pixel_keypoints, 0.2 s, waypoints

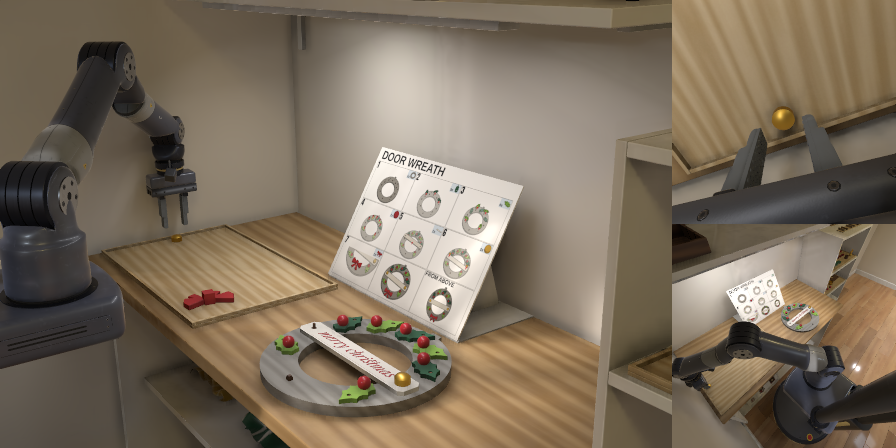R -393 -7 2043, 3 95 30, -88 17 -45, 38. Base. Camera 1460, -3 -95 -30

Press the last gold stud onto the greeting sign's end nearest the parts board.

R336433503 B500500500
